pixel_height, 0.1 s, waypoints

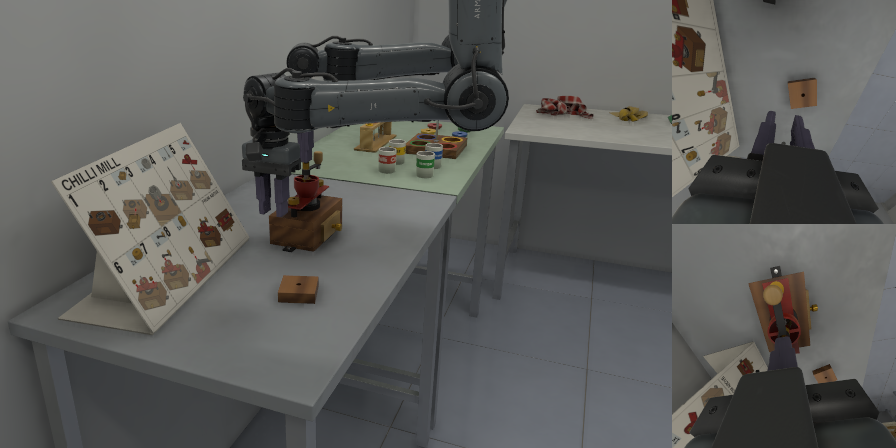R -67 389 1336, 0 100 0, 92 0 -38, 0. L -116 408 1064, 0 100 0, 92 0 -39, 25. Base. Camera 581, 0 38 92, 100 0 0

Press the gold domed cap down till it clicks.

R305159183501500500500 L272206173499499501500 B500500500
